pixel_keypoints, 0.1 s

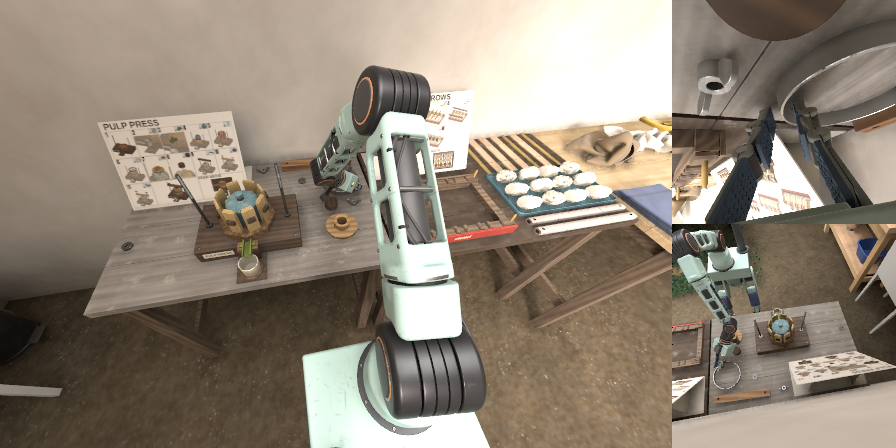R 76 -152 949, 41 -1 91, -83 -43 36, 24. Base. Camera 668, 0 -63 -78

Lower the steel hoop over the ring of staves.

R507434500520442505517440496 B500500500
